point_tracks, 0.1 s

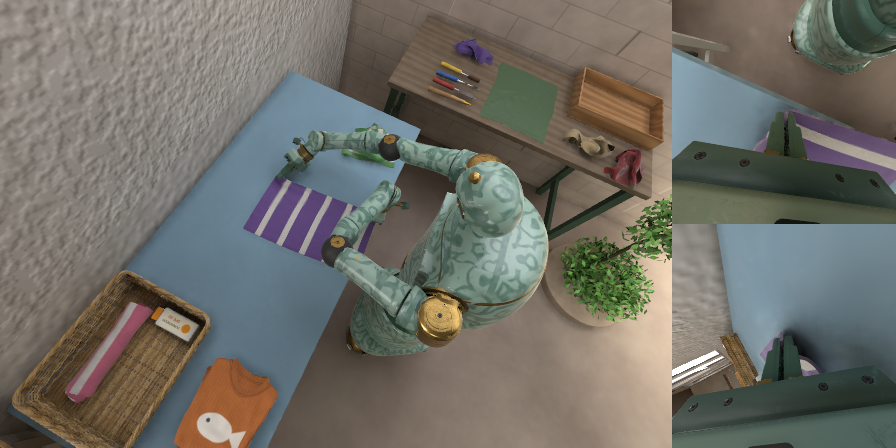R -221 -192 1309, -75 61 26, 39 9 92, 3. L 150 -25 1269, -8 35 93, -28 89 -36, 3. Base. Camera 1148, 12 -42 -90
0: (301.5, 155.4, 1.278)
1: (278.4, 174.6, 1.299)
2: (281.5, 175.9, 1.320)
10: (380.1, 204.1, 1.157)
11: (372.9, 219.2, 1.265)
12: (374.2, 214.0, 1.273)
base: (0.000, 0.000, 0.000)

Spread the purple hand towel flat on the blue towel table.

0: (301.6, 155.0, 1.276)
1: (277.7, 173.9, 1.292)
2: (282.2, 175.8, 1.322)
10: (380.3, 203.8, 1.157)
11: (372.6, 220.7, 1.262)
12: (374.8, 212.1, 1.276)
